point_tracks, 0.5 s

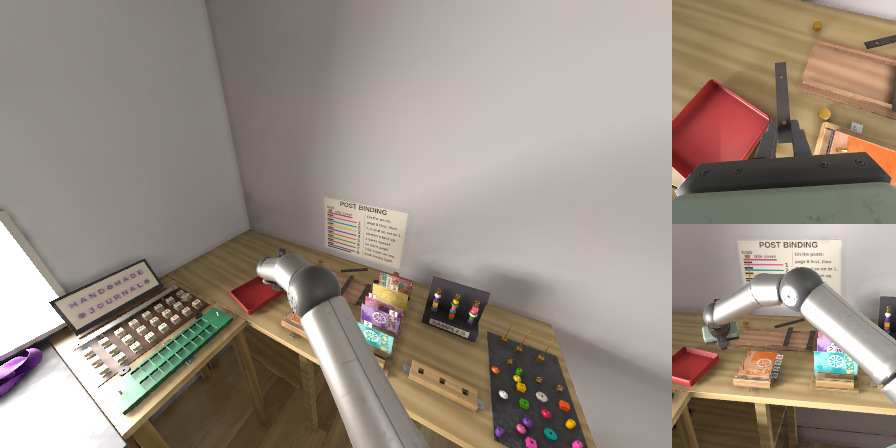R -208 250 937, 6 46 88, 100 2 -8, 19. Base. Camera 735, 0 -89 -46
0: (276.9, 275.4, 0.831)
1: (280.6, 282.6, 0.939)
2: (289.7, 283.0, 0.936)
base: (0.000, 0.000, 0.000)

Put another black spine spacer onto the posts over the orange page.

0: (272.5, 292.2, 0.742)
1: (284.2, 297.0, 0.850)
2: (291.5, 299.5, 0.839)
